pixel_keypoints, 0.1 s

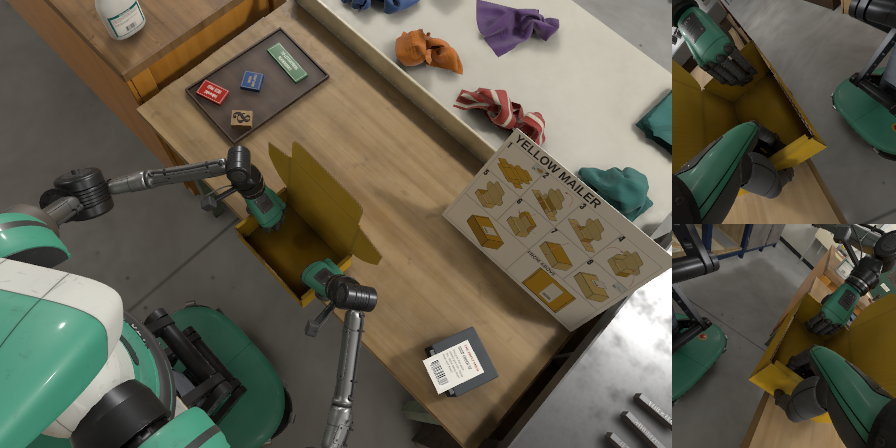R -45 157 1153, -1 39 92, -69 -67 28, 4, tips 17 39 121, 21 58 123, 4 59 123, -13 62 121, -27 62 109. L -188 -9 1226, -22 15 96, -67 -74 -4, 4, tips 15 -37 122, 21 -56 123, 4 -58 123, -12 -58 120, -28 -59 109. Base. Camera 1183, 5 -34 -94

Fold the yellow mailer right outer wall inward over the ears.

R478574499482601500477593498t503526487i499487495m501493498r500498499l500498500 L428484510421493508425500508t505471486i499511496m500505498r500501500l500499500 B500500500
